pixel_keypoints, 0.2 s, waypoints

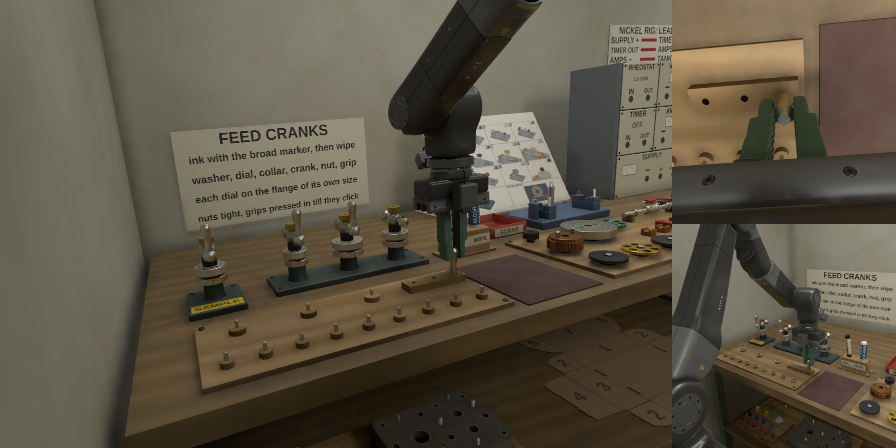R 190 44 680, 8 97 22, 93 -16 34, 15. Camera 1129, -8 -97 -22

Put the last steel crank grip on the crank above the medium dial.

R612415497607528498621524495
